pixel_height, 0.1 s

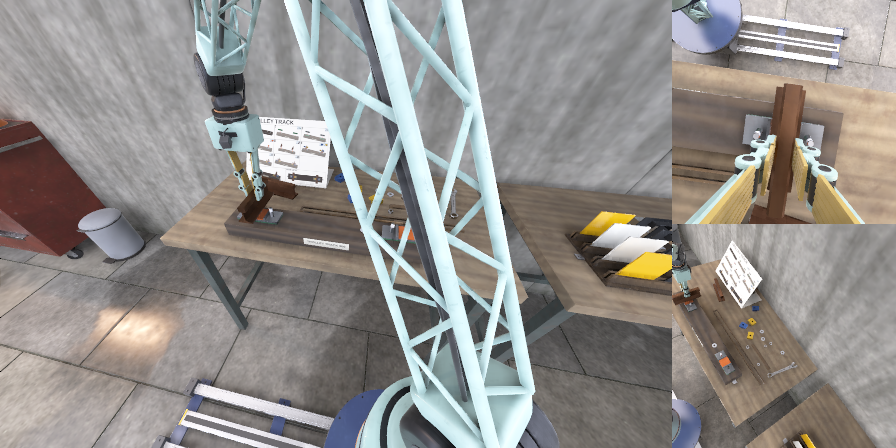R -280 426 643, -1 100 1, -98 -1 19, 24. Base. Head -20 42. Camera 597, 0 67 75, 100 0 0

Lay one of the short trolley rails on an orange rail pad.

R253192166499501499477 B500500500
